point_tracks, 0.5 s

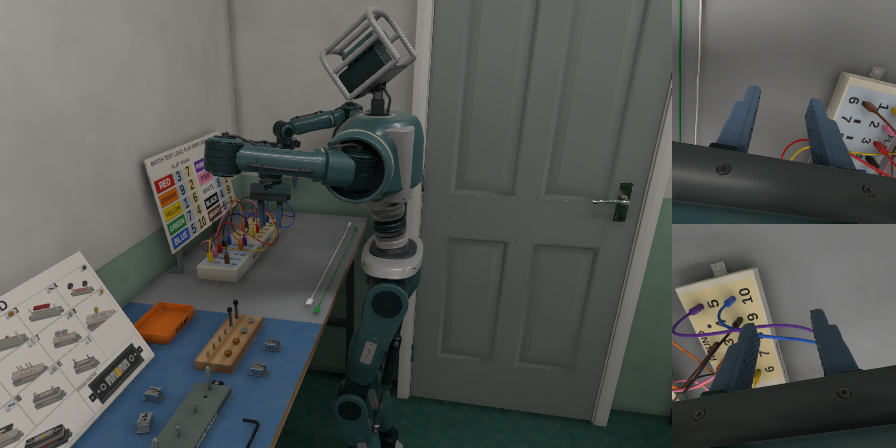R -181 -149 1811, 2 88 47, 98 8 -20, 45. L -195 -1 1432, -3 97 24, -98 -8 18, 41. Base. Camera 711, 0 -93 -36
0: (284.4, 152.9, 1.755)
1: (278.3, 182.7, 1.818)
2: (295.0, 183.9, 1.805)
10: (269.4, 182.4, 1.404)
11: (259.6, 221.7, 1.438)
12: (279.1, 223.3, 1.427)
base: (0.000, 0.000, 0.000)

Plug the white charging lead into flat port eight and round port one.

0: (298.8, 164.5, 1.719)
1: (294.4, 190.4, 1.806)
2: (311.4, 191.6, 1.793)
10: (286.9, 199.4, 1.370)
11: (272.7, 240.7, 1.375)
12: (295.0, 242.5, 1.363)
